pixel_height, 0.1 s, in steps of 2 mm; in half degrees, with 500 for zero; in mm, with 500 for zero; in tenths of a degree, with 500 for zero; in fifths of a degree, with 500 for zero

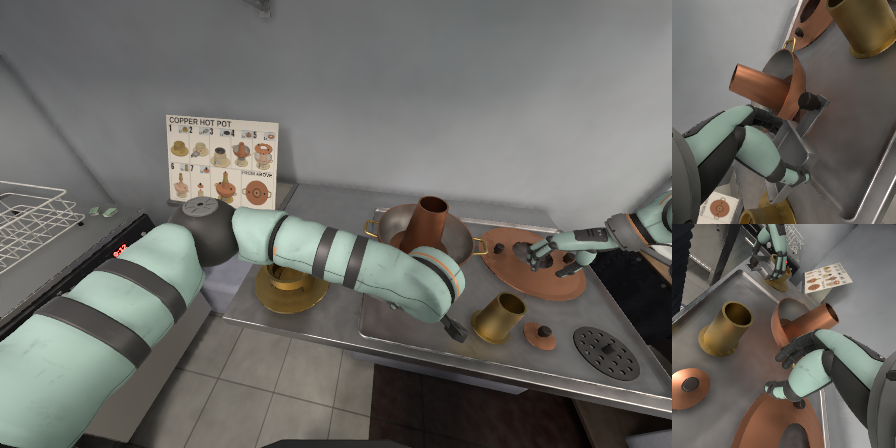R 434 399 302, 0 100 0, -87 0 49, 30, tips 13 18 105, 20 61 105, 5 60 105. L 130 430 271, -21 97 12, -50 0 -87, 61, tips 13 -3 104, 20 -76 105, 6 -76 105. Base. Head 0 37. Camera 1407, 0 67 74, 100 0 0

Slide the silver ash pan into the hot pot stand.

R547268504500500500501t500500500i500500500m500500500 L384277497500516500485t500478498i499510500m500513499 B500500500 E499500
